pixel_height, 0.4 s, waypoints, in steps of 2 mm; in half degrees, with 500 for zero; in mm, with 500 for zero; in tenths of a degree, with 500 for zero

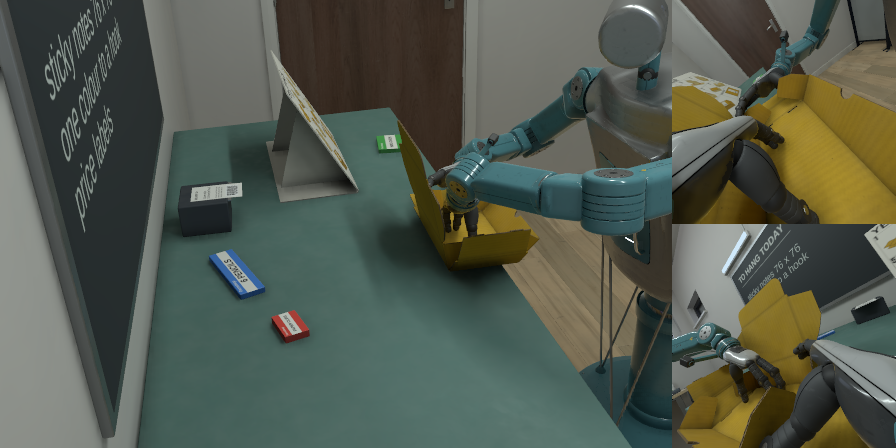R 233 713 1477, 19 25 -95, -94 -23 -25, 96, tips 14 -37 105, 21 130 107, 7 131 108. L 215 745 1355, 9 99 5, 23 3 -97, 96, tips 15 12 123, 21 -104 125, 4 -106 125. Base. Camera 1582, -3 46 89, 100 6 0

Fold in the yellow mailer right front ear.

R462200432500500497500t502501502i500500500m497500500 L463243413495500497500t500500500i500498499m499502501 B500500500
